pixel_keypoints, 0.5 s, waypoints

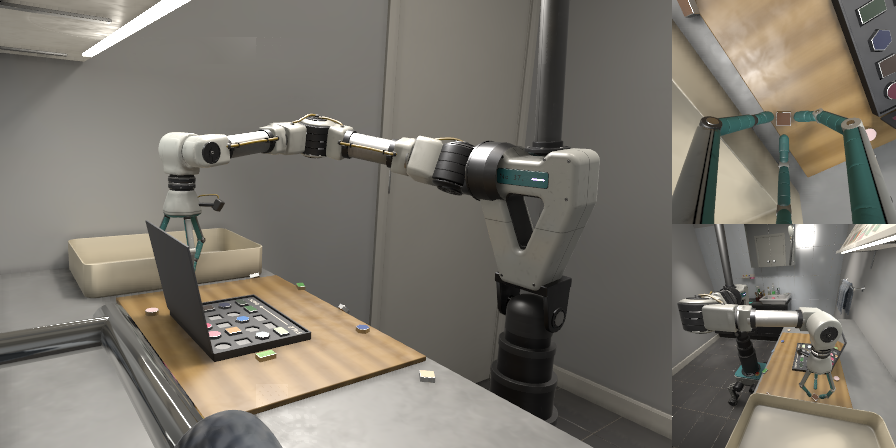R -355 122 1146, -4 98 18, -42 14 -89, 34, tips 0 -24 200, 20 11 200, -20 12 200. Base. Camera 1228, 4 -98 -18

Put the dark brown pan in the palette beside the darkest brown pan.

R348518504355588501341596507t500500500i500500500m500500499 B500501500
